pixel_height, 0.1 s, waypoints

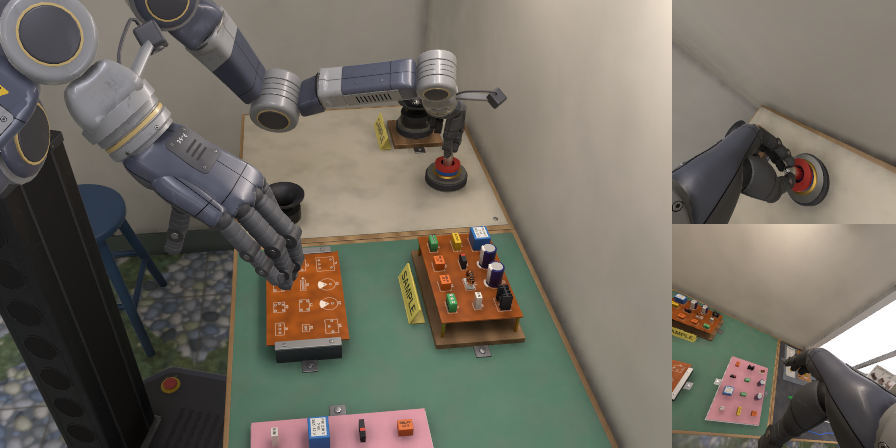R -105 400 451, 0 100 0, 98 0 -21, 96, tips 15 -12 123, 21 106 124, 4 106 125, -13 107 122, -28 104 102. L 215 695 1088, 0 100 0, -36 0 -93, 7, tips 15 -34 124, 24 -56 126, 6 -57 125, -10 -40 63, -21 -39 57. Base. Camera 777, -1 63 77, 100 2 0

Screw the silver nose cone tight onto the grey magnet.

R232251377 L448149078499561501493t502485495i498508497m500507497r500500496l501500498 B501500500
